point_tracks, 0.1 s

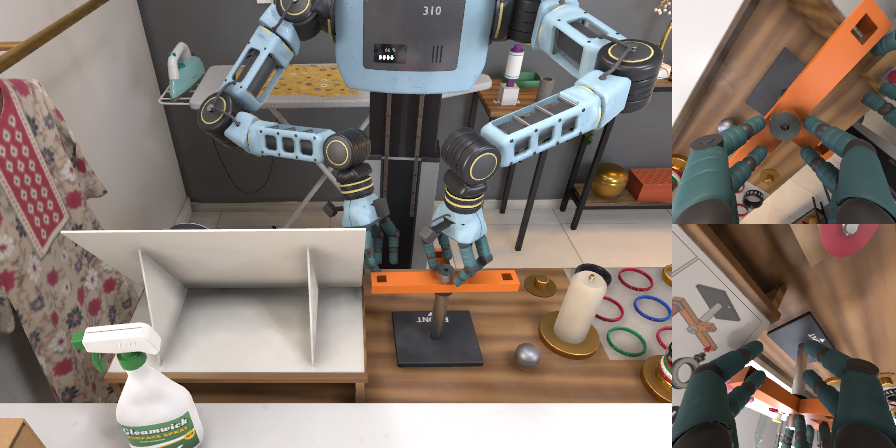R 76 74 926, 26 94 22, 60 -33 72, 42, tips 19 -29 131, 19 29 131, -19 29 131, -19 -29 131. L 205 74 864, 3 79 61, -63 -46 63, 38, tips 19 27 131, 19 -27 131, -19 -27 131, -19 27 131. Base. Camera 780, -2 -79 -61
0: (359.9, 201.5, 0.900)
1: (366.4, 268.8, 0.903)
2: (384.2, 256.0, 0.948)
3: (0.019, -0.029, 0.131)
4: (0.019, 0.029, 0.131)
5: (-0.019, 0.029, 0.131)
6: (-0.019, -0.029, 0.131)
10: (460.6, 209.7, 0.791)
11: (439.2, 256.5, 0.882)
12: (464.9, 273.6, 0.846)
13: (0.019, 0.027, 0.131)
14: (0.019, -0.027, 0.131)
15: (-0.019, -0.027, 0.131)
16: (-0.019, 0.027, 0.131)
base: (0.000, 0.000, 0.000)

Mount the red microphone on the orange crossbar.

0: (359.8, 201.5, 0.900)
1: (366.4, 268.7, 0.904)
2: (384.2, 256.0, 0.948)
10: (454.2, 207.4, 0.797)
11: (429.2, 260.2, 0.876)
12: (462.5, 265.0, 0.864)
15: (-0.019, -0.026, 0.131)
16: (-0.019, 0.026, 0.131)
